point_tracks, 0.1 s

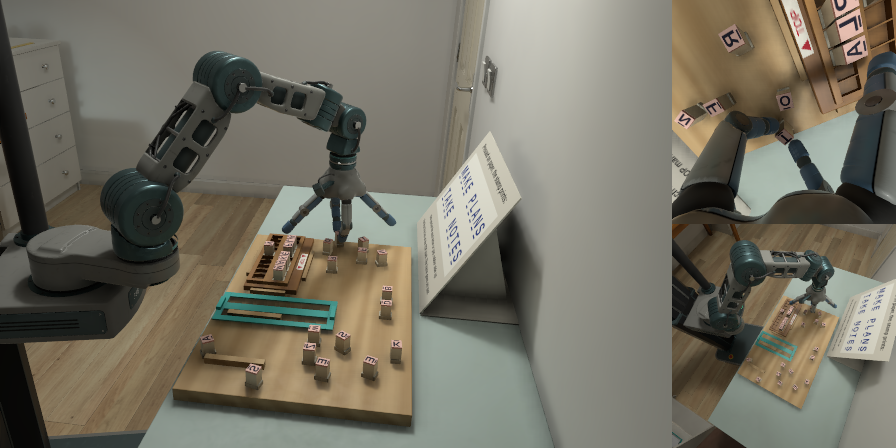R 9 16 1292, -3 90 43, -23 -43 87, 25, tips 0 -22 157, 124 0 138, 0 22 157, -124 0 138. Base. Camera 635, 3 -90 -43
0: (341.0, 181.6, 1.240)
1: (341.3, 234.3, 1.272)
2: (336.7, 225.7, 1.312)
3: (0.000, -0.022, 0.157)
4: (0.124, 0.000, 0.138)
5: (0.000, 0.022, 0.157)
6: (-0.124, 0.000, 0.138)
base: (0.000, 0.000, 0.000)

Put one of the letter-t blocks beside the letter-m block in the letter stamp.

0: (340.9, 184.1, 1.243)
1: (340.9, 236.0, 1.278)
2: (336.9, 228.6, 1.312)
3: (0.000, -0.017, 0.157)
4: (0.123, 0.000, 0.138)
5: (0.000, 0.017, 0.157)
